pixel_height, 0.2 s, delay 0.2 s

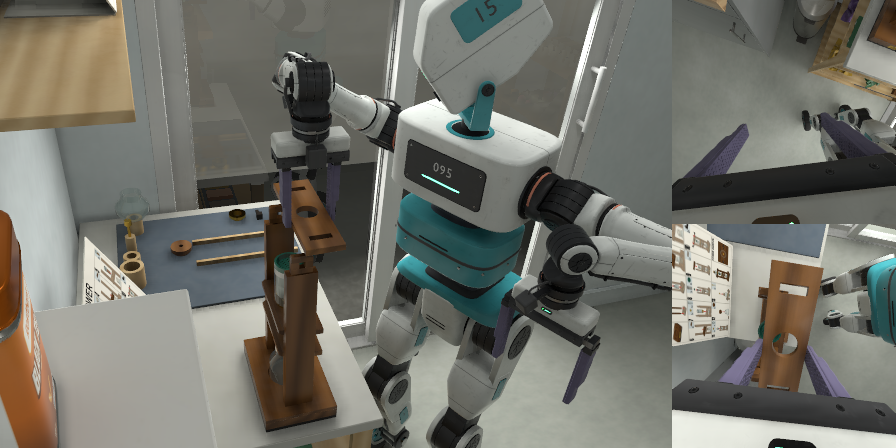R -18 609 961, 1 100 1, 95 -1 32, 71. L 382 775 755, 0 100 0, -69 0 72, 128. Base. Camera 1042, 3 54 84, 100 -5 0

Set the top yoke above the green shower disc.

R292222428499501502490 L532370267500500500500 B500500500
